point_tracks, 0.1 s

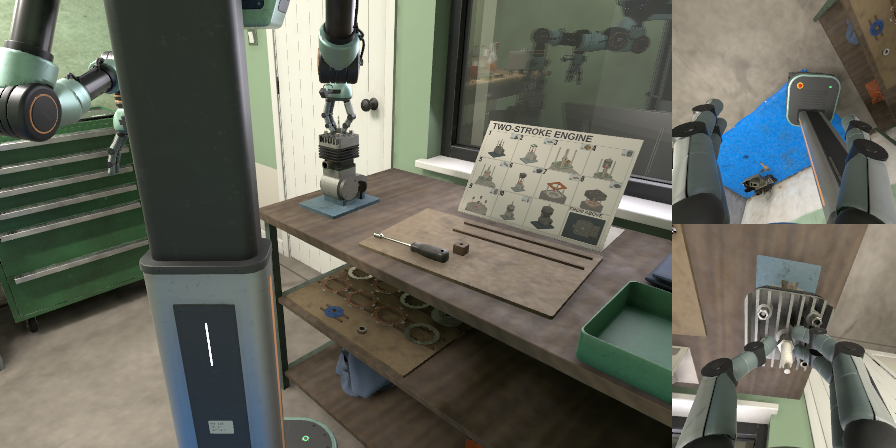R 10 -301 1415, 2 91 41, -82 -22 53, 17, tips 0 -18 145, 12 17 147, -12 17 146. L -474 -138 1105, 3 92 39, 100 -2 -3, 126, tips 0 75 145, 12 -74 147, -12 -74 147. Base. Camera 540, -2 -92 -40
0: (337.4, 87.8, 1.366)
1: (343.0, 128.0, 1.406)
2: (333.3, 126.7, 1.425)
3: (0.000, -0.018, 0.145)
4: (0.012, 0.017, 0.147)
5: (-0.012, 0.017, 0.146)
10: (131.8, 117.3, 1.058)
11: (171.3, 166.1, 1.103)
12: (112.6, 167.4, 1.108)
13: (0.000, 0.075, 0.145)
14: (0.012, -0.074, 0.147)
15: (-0.012, -0.074, 0.147)
base: (0.000, 0.000, 0.000)

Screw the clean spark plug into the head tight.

0: (337.6, 88.1, 1.368)
1: (344.3, 127.5, 1.416)
2: (332.6, 127.6, 1.419)
3: (0.000, -0.017, 0.145)
10: (131.9, 117.2, 1.058)
11: (171.5, 166.0, 1.103)
12: (112.7, 167.3, 1.108)
